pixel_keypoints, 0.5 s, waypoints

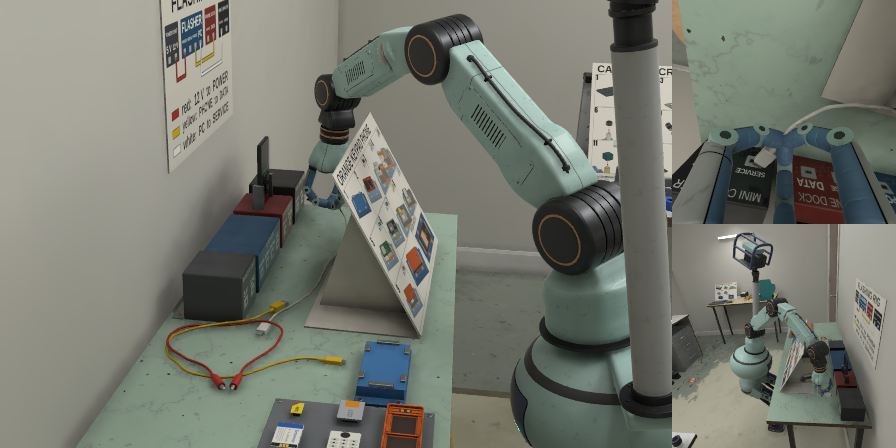R -17 -35 1838, -8 91 40, -43 33 -84, 0, tips 0 -7 132, 5 2 132, -5 4 131. Base. Camera 1472, 2 -93 -36

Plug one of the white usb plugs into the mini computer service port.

R498399519493474521492481517t500512491i484491485m516490486 B500500500
